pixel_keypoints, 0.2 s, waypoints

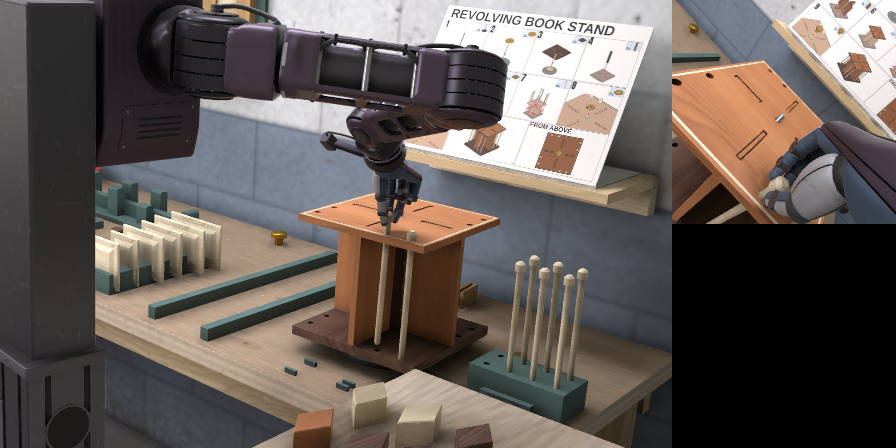R 83 -12 1607, -5 95 32, 49 -26 83, 9, tips 13 28 105, 19 49 105, 5 50 105, -9 36 47, -18 35 43. Base. Camera 696, 6 -96 -27

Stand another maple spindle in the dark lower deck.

R555392502548502504552497500t501509497i499494498m500496498r500500500l500500500 B500500500
